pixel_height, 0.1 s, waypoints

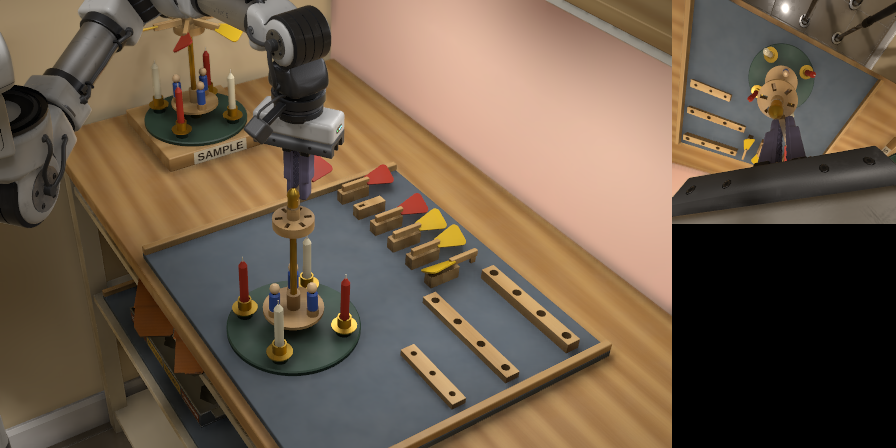R -35 726 1042, 0 100 0, -93 0 36, 7. Base. Camera 973, 1 60 80, 100 -2 0

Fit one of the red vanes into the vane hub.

R300190241499500500493 B500500500
